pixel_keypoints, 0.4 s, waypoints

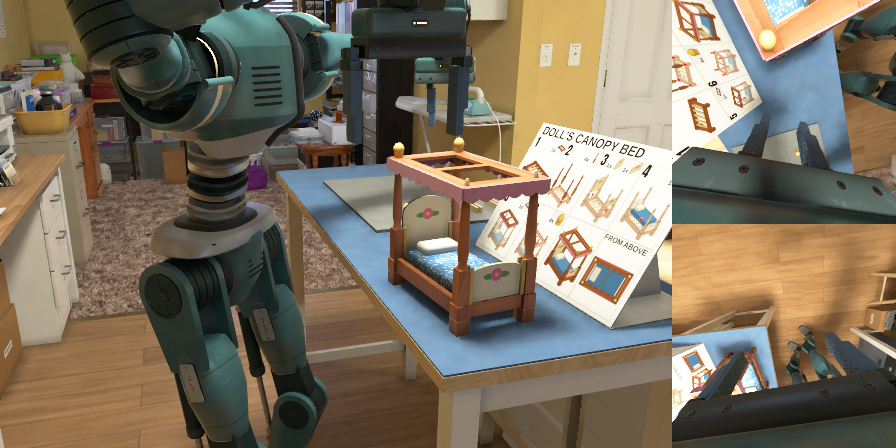R 76 -104 663, 1 95 30, -93 12 -34, 110. L 215 -206 1227, 2 95 30, -96 -7 29, 38. Base. Camera 462, -1 -95 -30

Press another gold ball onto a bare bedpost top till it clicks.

R572179500 L590310611577391611601395605 B500500500
